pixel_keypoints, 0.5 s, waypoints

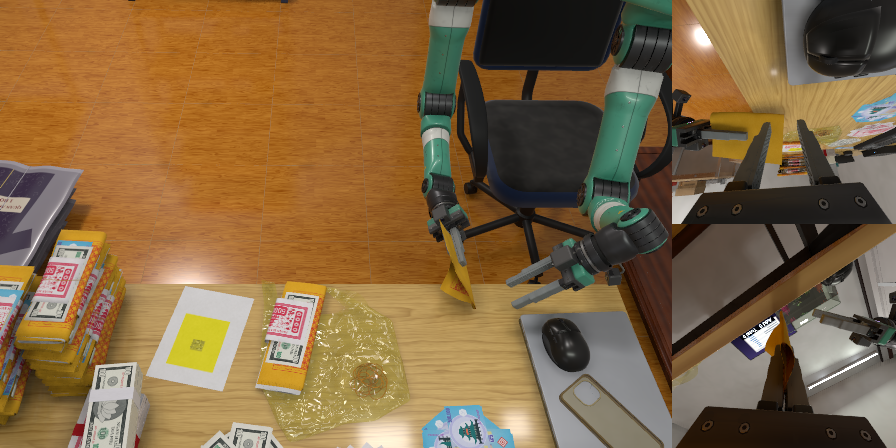R 248 75 1188, 4 65 -76, 80 -47 -37, 2. L 340 129 1109, -70 48 53, 4 76 -65, 38. Base. Camera 998, 2 -65 -76

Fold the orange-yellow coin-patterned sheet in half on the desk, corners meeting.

R608509517617573523619565521 L736558500 B500500500
